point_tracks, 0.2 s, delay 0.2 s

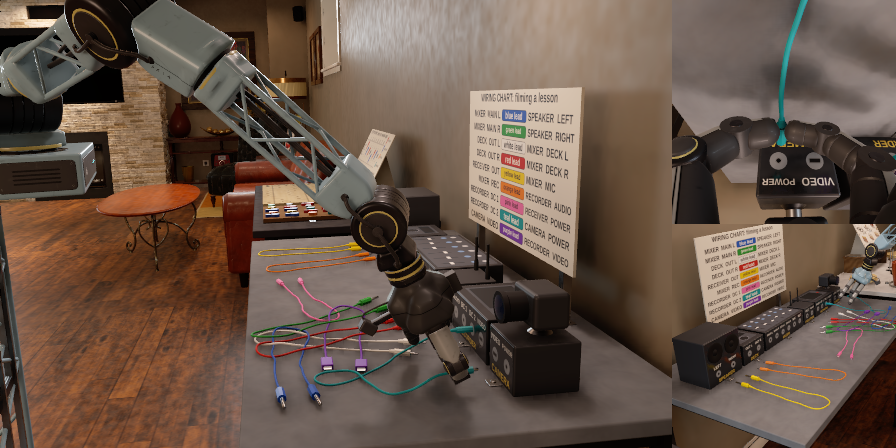R 186 229 979, 44 85 28, -14 -24 96, 4, tips 0 -16 159, 30 126 155, 0 11 161, -30 126 155. Camera 469, -3 -98 -20
0: (423.0, 306.3, 0.946)
1: (456.0, 372.2, 0.968)
2: (451.2, 365.3, 0.990)
3: (0.000, -0.016, 0.159)
4: (0.030, 0.126, 0.155)
5: (0.000, 0.011, 0.161)
6: (-0.030, 0.126, 0.155)

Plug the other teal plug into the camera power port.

0: (453.0, 302.4, 0.949)
1: (481.6, 369.3, 0.972)
2: (477.1, 363.4, 0.992)
3: (0.000, -0.003, 0.150)
5: (0.000, -0.008, 0.149)
6: (-0.030, 0.126, 0.156)
